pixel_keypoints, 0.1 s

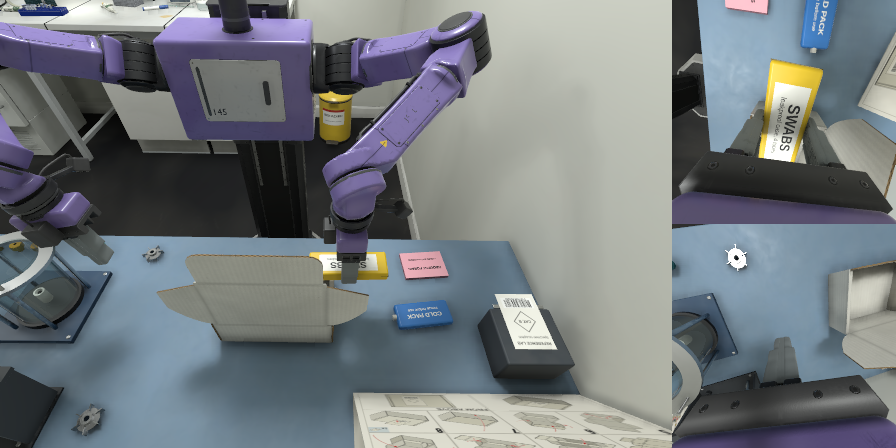R -414 54 573, 21 67 72, 98 -14 -15, 0. L 24 77 622, -1 68 73, 2 73 -68, 54. Base. Camera 655, 2 -68 -73

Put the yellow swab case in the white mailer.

R210473500 L471504509473588511474546504 B500500500
